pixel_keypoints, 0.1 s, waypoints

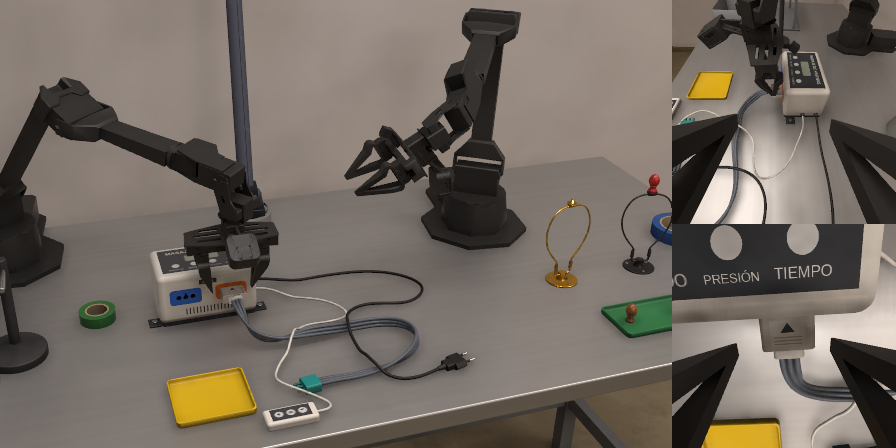R -175 101 1504, -4 86 51, 95 -12 28, 66. L 36 -68 1509, -83 56 5, -24 -44 86, 66. Camera 860, 1 -89 -45

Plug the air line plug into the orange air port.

R389480489365579489416568489 L578378499514423499527454499
